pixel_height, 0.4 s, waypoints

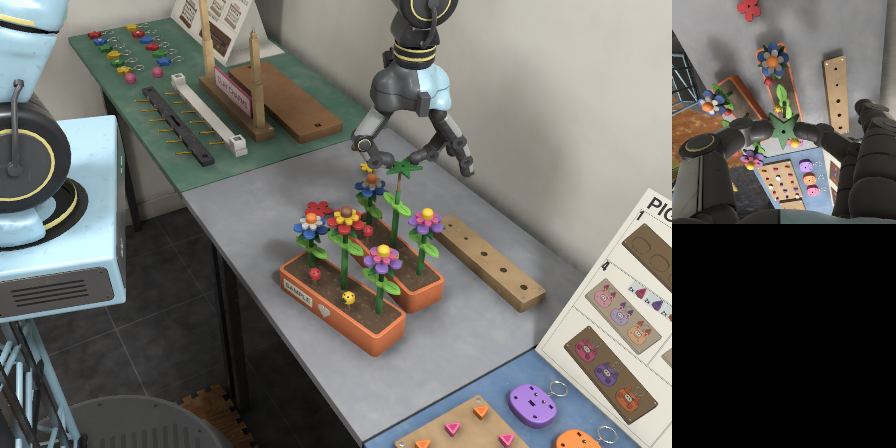R 115 567 861, -1 100 1, 97 1 23, 24, tips 0 -25 158, 30 100 174, 0 22 160, -30 100 174. Camera 794, 1 63 78, 100 -2 0

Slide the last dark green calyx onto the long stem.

R399162221502501502485t500504498i500500500m500495498r500500500
